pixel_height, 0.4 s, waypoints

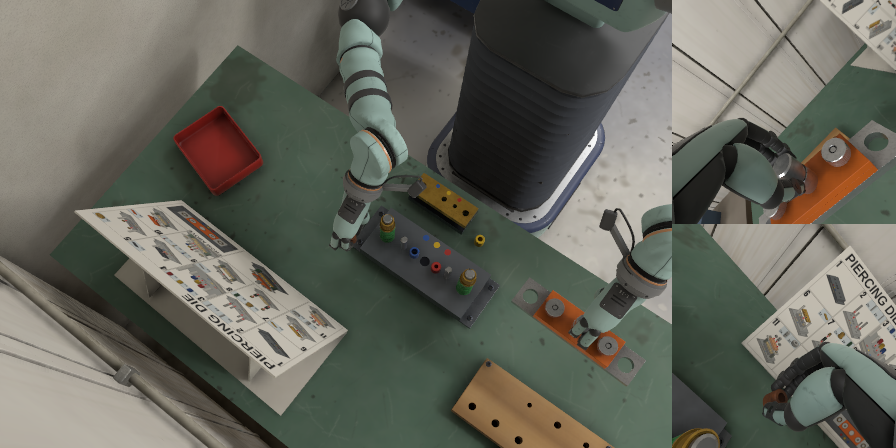R -42 1181 393, 0 100 0, -61 0 -80, 12, tips 13 26 104, 17 50 105, 3 50 105. L 304 1060 212, -5 100 -6, 61 8 79, 16, tips 12 -25 104, 19 -55 105, 3 -51 105. Base. Camera 1303, -6 94 33, 100 6 0

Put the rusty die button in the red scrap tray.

R287189123500500500488t500507498i500495499m500498499 L586321251500500500485t503475490i498517493m500507497 B500500500
